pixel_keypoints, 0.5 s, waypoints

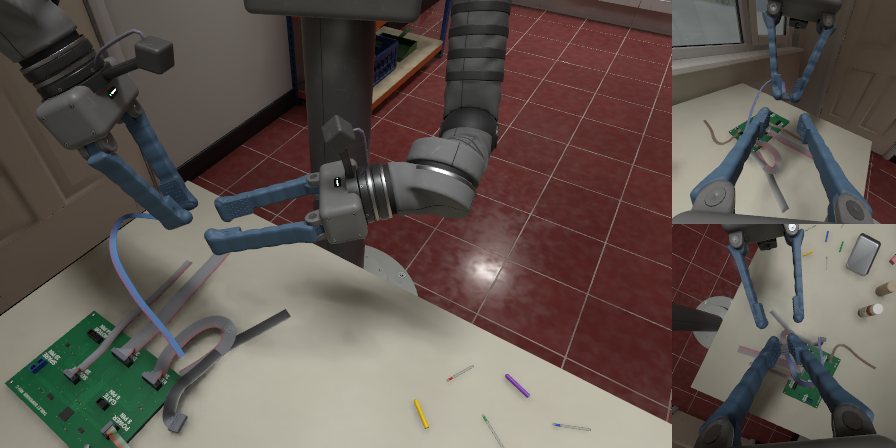R -179 -17 517, 38 71 59, 1 63 -78, 11. L -128 0 534, -97 20 13, -2 -63 78, 44. Camera 593, -1 -70 -71

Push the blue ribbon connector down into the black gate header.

R261351493345461497341483506 L489505491392509482384555491
